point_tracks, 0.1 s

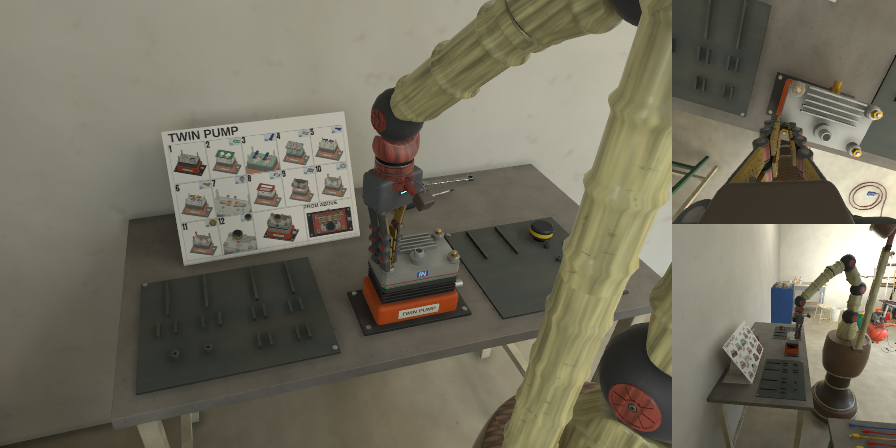R 93 57 965, -1 81 59, 82 -33 46, 12. Base. Camera 1582, 0 -81 -59
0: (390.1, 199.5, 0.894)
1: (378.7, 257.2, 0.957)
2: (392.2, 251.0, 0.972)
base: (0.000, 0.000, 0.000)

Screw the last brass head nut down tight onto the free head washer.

0: (392.3, 199.9, 0.894)
1: (381.0, 254.9, 0.964)
2: (395.1, 254.2, 0.966)
